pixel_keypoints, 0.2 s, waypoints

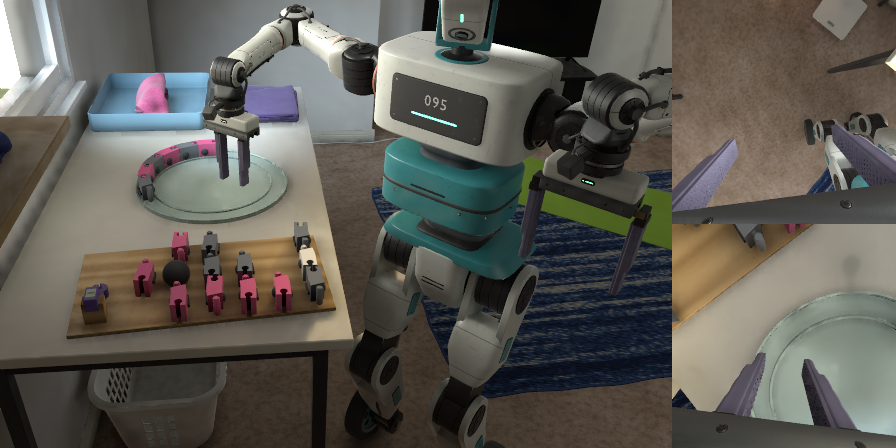R -245 -114 1531, -3 85 53, -85 -30 43, 50. L 349 63 951, -3 85 53, -78 -35 52, 128. Base. Camera 821, 3 -85 -53

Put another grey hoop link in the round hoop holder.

R403373472419448475394438471 L750457500 B500500500
